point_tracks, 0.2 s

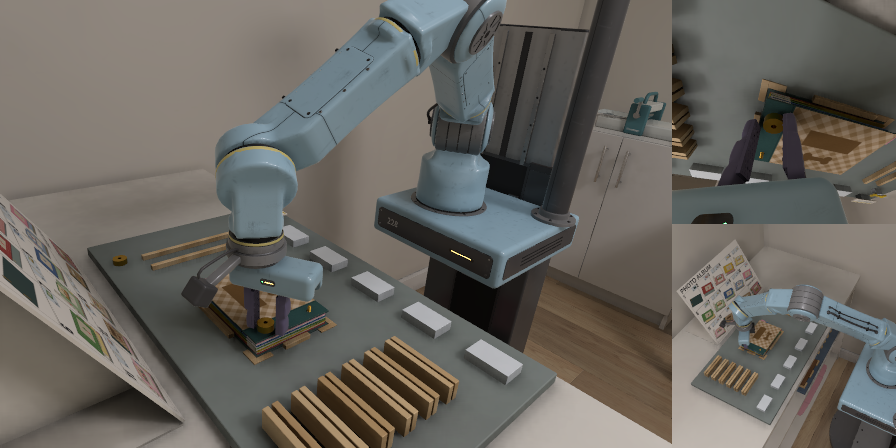R -99 118 584, -6 91 41, -95 -18 27, 28. Base. Camera 410, 6 -91 -41
0: (255.5, 230.2, 0.535)
1: (273.8, 321.1, 0.577)
2: (239.5, 312.2, 0.590)
base: (0.000, 0.000, 0.000)

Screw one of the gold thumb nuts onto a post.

0: (252.7, 231.5, 0.531)
1: (273.3, 318.9, 0.581)
2: (235.0, 317.3, 0.580)
